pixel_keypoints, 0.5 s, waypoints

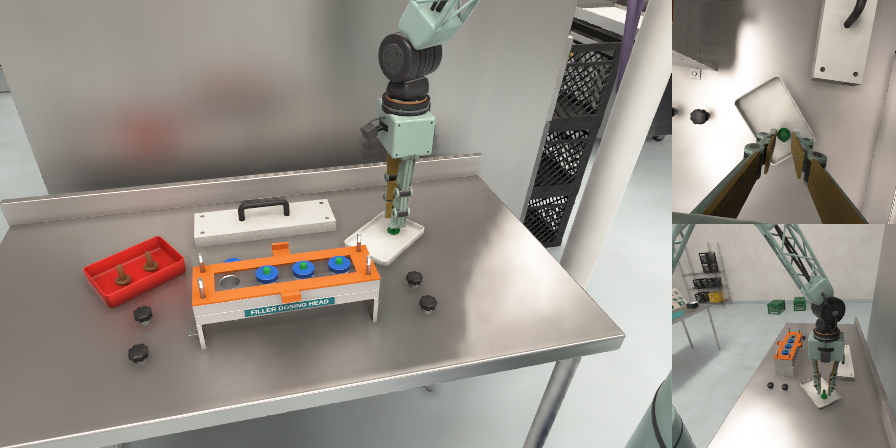R 129 -24 1086, -1 82 57, -22 -56 80, 30. Base. Camera 1505, 1 -82 -57

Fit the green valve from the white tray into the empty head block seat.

R563409500560485511556478489 B500500500
